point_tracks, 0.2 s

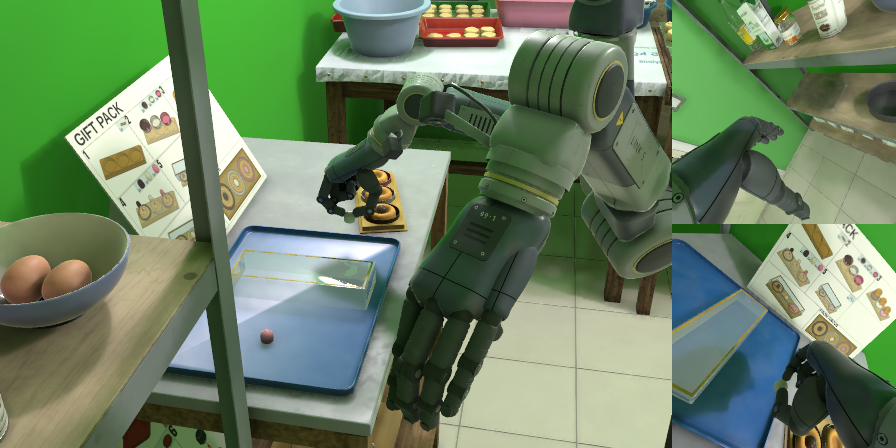R 22 -12 1340, 3 87 50, -98 -8 20, 5, tips 17 33 107, 18 59 108, 6 45 63, -10 42 56, -22 42 51. L 91 111 649, 4 87 50, 70 -38 60, 96, tips 15 12 123, 21 -106 124, 4 -106 125, -13 -107 122, -28 -104 102. Base. Camera 726, -4 -87 -50
0: (346.1, 149.7, 1.281)
1: (355.3, 216.5, 1.338)
2: (340.8, 215.4, 1.343)
3: (0.017, 0.033, 0.107)
4: (0.018, 0.059, 0.108)
5: (0.006, 0.045, 0.063)
6: (-0.010, 0.042, 0.056)
7: (-0.022, 0.042, 0.051)
10: (453.5, 232.2, 0.589)
11: (491.1, 327.7, 0.684)
12: (401.8, 398.1, 0.614)
13: (0.015, 0.012, 0.123)
14: (0.021, -0.106, 0.124)
15: (0.004, -0.106, 0.125)
16: (-0.013, -0.107, 0.122)
17: (-0.028, -0.104, 0.102)
base: (0.000, 0.000, 0.000)

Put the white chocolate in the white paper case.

0: (355.1, 137.0, 1.322)
1: (362.8, 201.9, 1.381)
2: (351.3, 201.1, 1.385)
3: (0.018, 0.038, 0.104)
4: (0.019, 0.052, 0.105)
5: (0.006, 0.044, 0.063)
7: (-0.021, 0.042, 0.051)
10: (453.5, 231.8, 0.590)
11: (491.1, 327.4, 0.685)
12: (401.8, 397.7, 0.614)
